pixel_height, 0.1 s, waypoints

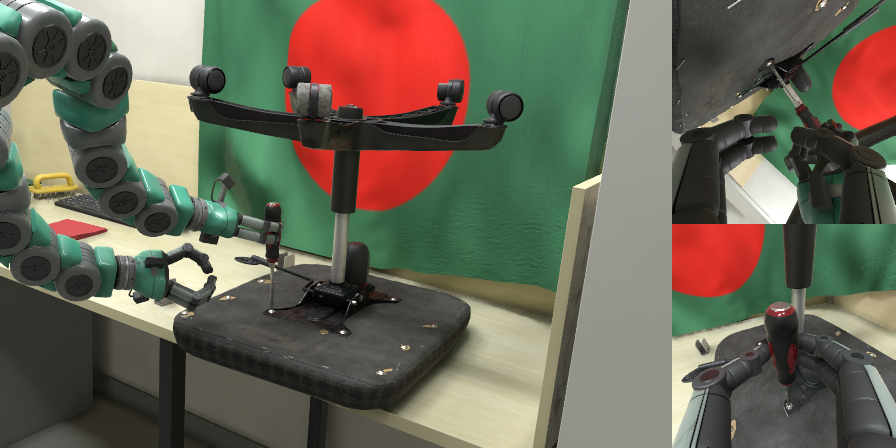R -103 354 1323, 78 26 57, 59 1 -81, 25, tips 0 -21 144, 12 21 146, -12 20 145. L -193 435 1261, 89 13 44, -27 -63 73, 12, tips 0 15 129, 12 -14 130, -12 -14 130. Camera 591, 2 25 97, 100 -7 0

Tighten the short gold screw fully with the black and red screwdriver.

R269225242501500499485t500526488i500476490m500478491 L213275157500500501499t500500500i500501500m500500500
